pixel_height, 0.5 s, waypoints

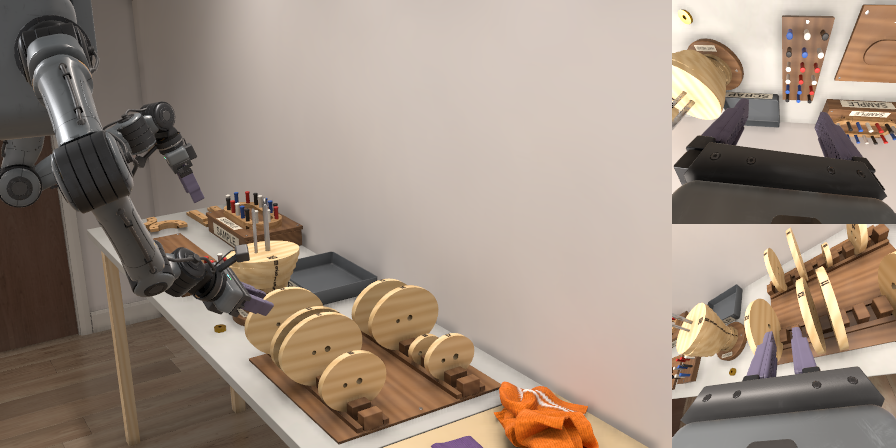R -172 642 1536, 61 55 58, 48 33 -82, 24. L -381 558 2075, 32 94 11, -33 0 94, 94. Base. Camera 818, -1 30 95, 100 4 0

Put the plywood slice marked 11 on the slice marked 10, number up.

R274330144468502481500 B500500500
